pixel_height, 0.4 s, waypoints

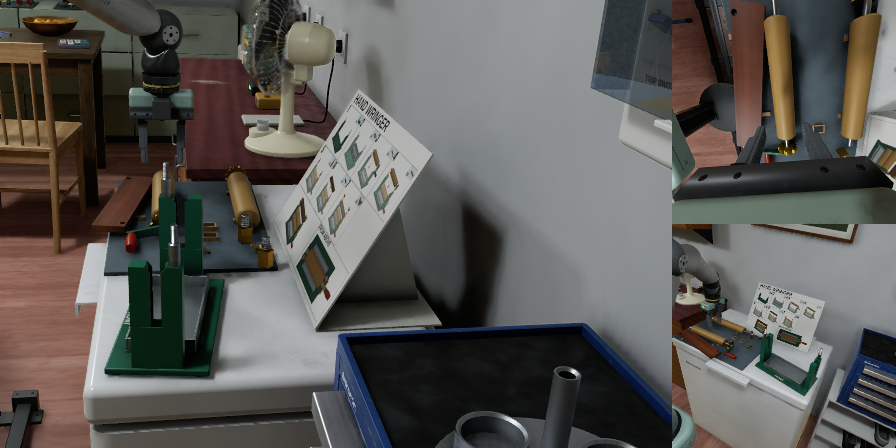R -293 434 1441, 0 100 0, 98 0 20, 51. Base. Camera 563, 2 36 93, 100 -6 0

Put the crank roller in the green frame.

R162161111500499499500 B500500500
